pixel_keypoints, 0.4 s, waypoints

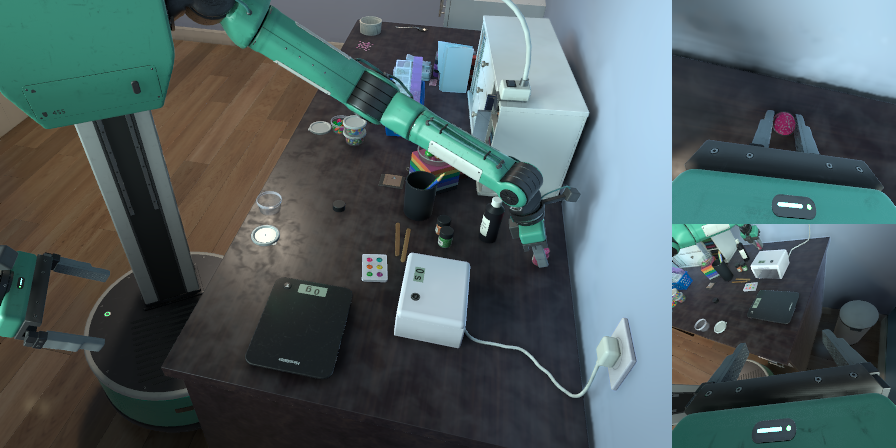R -351 123 758, 76 28 58, 22 73 -64, 110. L 461 71 1158, 43 72 54, -21 66 -72, 30. Camera 857, 0 -74 -68

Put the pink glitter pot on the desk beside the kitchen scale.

R170598500265571500258681500 L692479491705547494704529488
